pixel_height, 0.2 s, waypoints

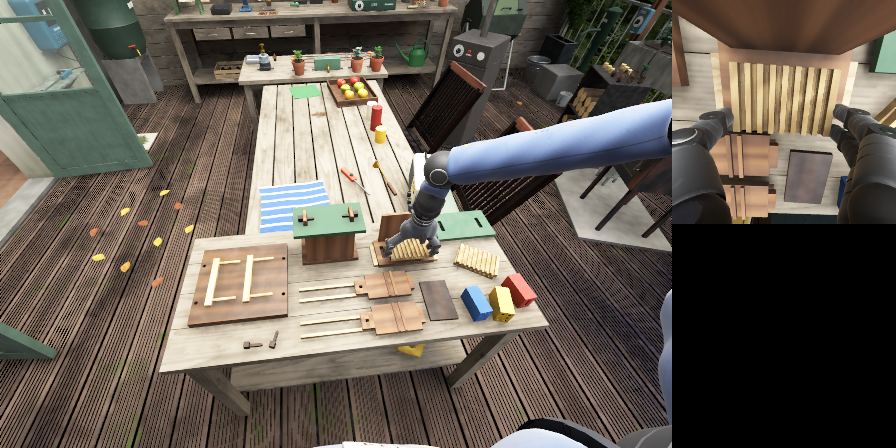R 246 794 608, -1 99 11, 99 0 11, 127, tips 0 -77 176, 15 72 178, -15 72 178. Base. Camera 864, 0 73 68, 100 0 0

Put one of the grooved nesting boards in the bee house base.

R407249057500499500486t500513502i500490501m500490501 B500500500
